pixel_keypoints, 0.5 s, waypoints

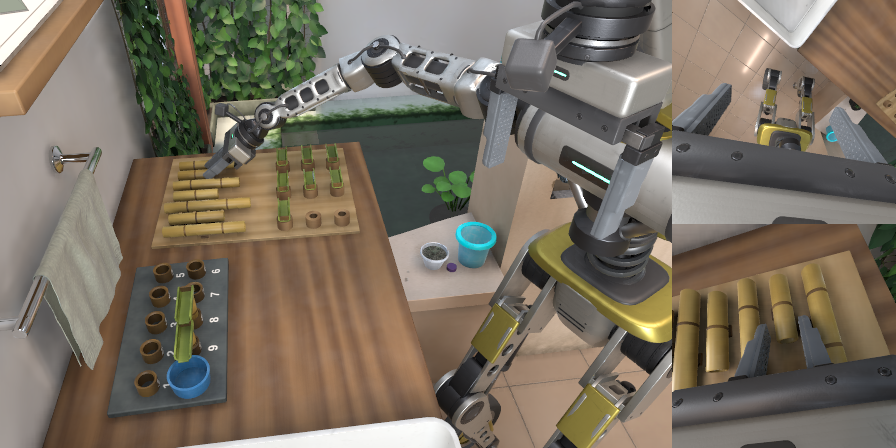R -304 -131 1288, -75 55 36, -10 -63 77, 33. L 180 -34 457, 1 77 64, -53 -53 66, 110. Base. Camera 748, -2 -77 -64

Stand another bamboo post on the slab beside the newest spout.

R405376503370427510372417496 L747234500 B500500500
